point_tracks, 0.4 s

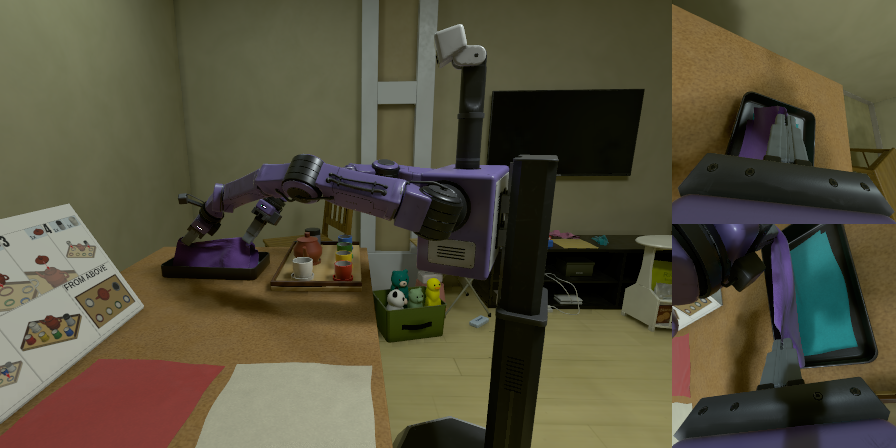R -267 44 1147, -56 83 -5, 10 13 99, 2. L -458 48 1167, -68 58 45, 9 -54 83, 2. Base. Camera 410, -1 -98 -22
0: (269.7, 205.0, 1.154)
1: (246.1, 237.3, 1.136)
2: (248.5, 237.9, 1.158)
10: (207.4, 215.5, 1.113)
11: (188.6, 236.4, 1.177)
12: (185.6, 240.4, 1.158)
base: (0.000, 0.000, 0.000)

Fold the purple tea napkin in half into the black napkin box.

0: (270.0, 183.2, 1.126)
1: (247.9, 217.2, 1.116)
2: (250.3, 217.8, 1.138)
10: (206.8, 190.6, 1.089)
11: (188.7, 214.0, 1.154)
12: (185.6, 217.9, 1.135)
base: (0.000, 0.000, -0.001)
